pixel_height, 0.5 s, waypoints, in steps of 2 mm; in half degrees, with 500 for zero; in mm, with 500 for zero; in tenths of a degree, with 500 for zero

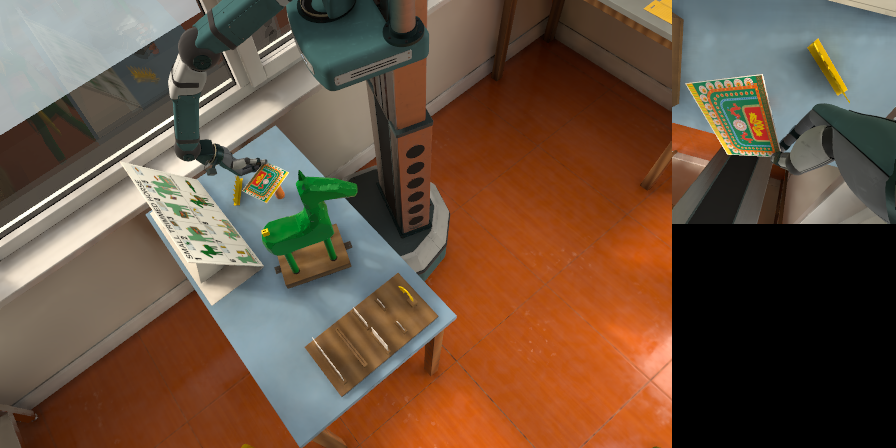R -415 1278 912, 98 15 15, -16 98 9, 0, tips 15 40 124, 17 51 125, 6 45 63. Base. Camera 2108, -13 88 47, 99 14 0

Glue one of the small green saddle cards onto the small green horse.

R266163414501498499500t502509497i502491497m500500500 B500500500
